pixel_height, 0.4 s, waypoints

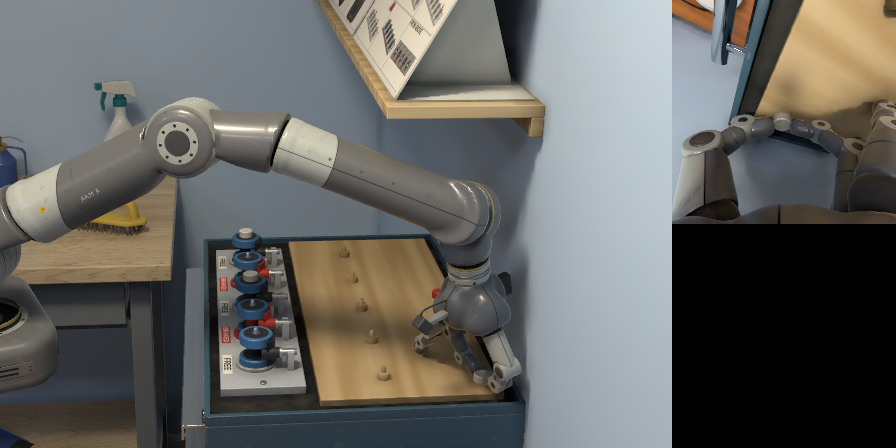R 232 777 1442, 18 97 14, -49 -3 87, 18, tips 0 -24 158, 30 116 164, 0 18 160, -30 109 169. Base. Camera 799, 1 35 94, 100 -2 0

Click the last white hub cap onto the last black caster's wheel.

R474362041499498499485t500502499i500488508m500496498r500499500 B500500500
